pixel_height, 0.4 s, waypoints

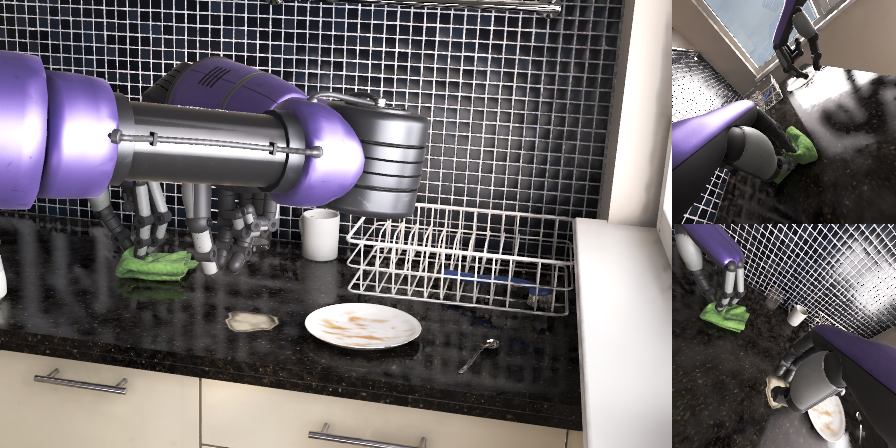R -181 502 1505, 0 100 0, 43 0 90, 24, tips 26 56 217, 41 107 219, 11 107 219, -17 70 116, -38 69 104. L -380 565 1767, 24 97 -5, -95 25 21, 0, tips 25 -69 218, 42 -93 219, 11 -95 219, -18 -74 100, -38 -73 90. Camera 614, 1 27 96, 100 -4 0

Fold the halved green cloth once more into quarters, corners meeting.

R219260112500500500501t500500500i500501500m500500500r500500500l501499500 L136246049500500500523t501512500i500487500m500489500r500501510l500503509
